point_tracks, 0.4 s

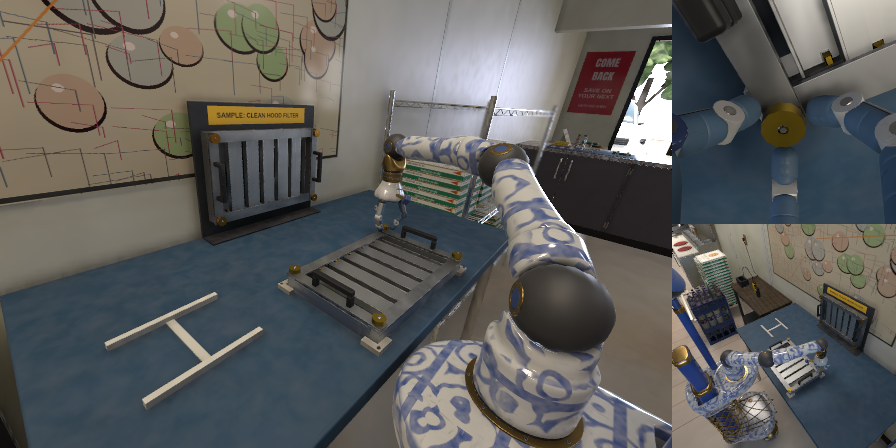R 159 3 994, -7 92 38, -99 -11 8, 33, tips 0 -25 146, 21 12 146, -21 13 147. Base. Camera 1301, 7 -92 -39
0: (389.0, 188.5, 0.948)
1: (392.0, 224.9, 0.992)
2: (375.6, 223.0, 0.996)
3: (0.000, -0.025, 0.146)
4: (0.021, 0.012, 0.146)
5: (-0.021, 0.013, 0.147)
base: (0.000, 0.000, 0.000)

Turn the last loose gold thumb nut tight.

0: (388.7, 188.6, 0.948)
1: (387.2, 222.7, 1.007)
2: (379.9, 225.5, 0.980)
3: (0.000, -0.019, 0.146)
4: (0.017, 0.010, 0.146)
5: (-0.017, 0.009, 0.147)
